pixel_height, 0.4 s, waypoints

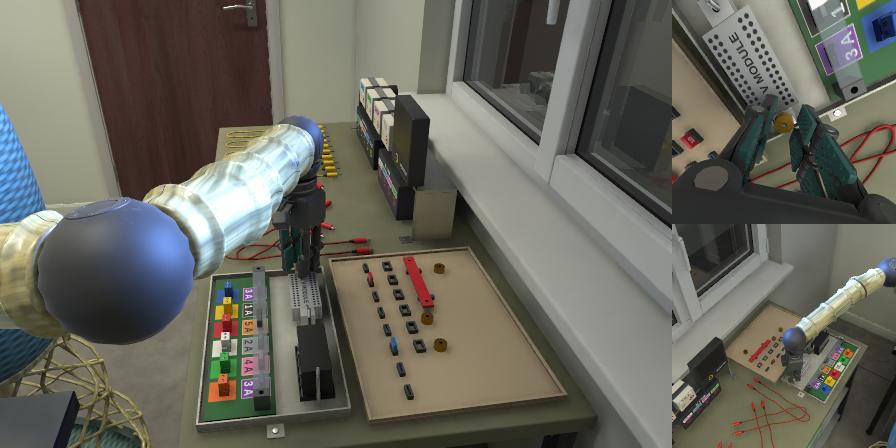R -63 567 814, 0 100 0, -79 0 61, 26. Base. Camera 620, 0 51 86, 100 0 0

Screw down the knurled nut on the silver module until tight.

R300259053500500500474 B500500500
